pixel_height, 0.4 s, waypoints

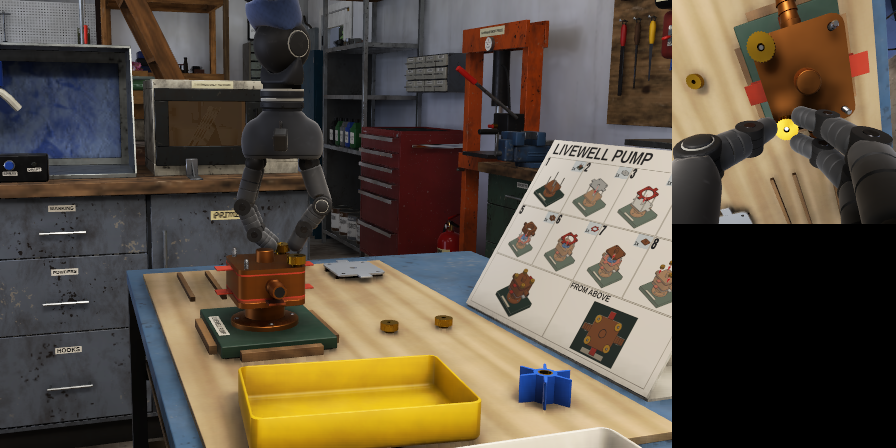R -72 196 1077, 0 100 0, -100 0 3, 13, tips 0 -18 176, 15 17 177, -15 17 177. Base. Camera 331, 0 16 99, 100 -1 0

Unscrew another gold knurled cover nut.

R282236136499410500487t500507497i500497498m500496499 B500500500
